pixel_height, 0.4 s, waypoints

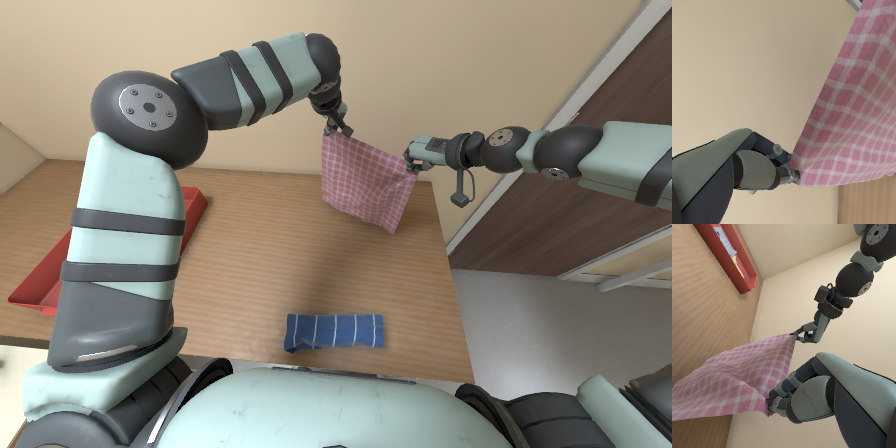R 176 359 412, -3 90 44, -81 -28 51, 0, tips 10 31 105, 16 40 104, 4 41 105, -8 36 47. L -19 347 541, -31 93 20, -54 0 -84, 0, tips 14 -37 105, 23 -41 105, 5 -39 105, -8 -36 47. Base. Head 5 55. Camera 637, 0 82 57, 100 0 0

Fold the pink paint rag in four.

R410167276t505523490i500490496m501489494r500500500 L328130289500500500500t501478490i494511495m499510494r500501500
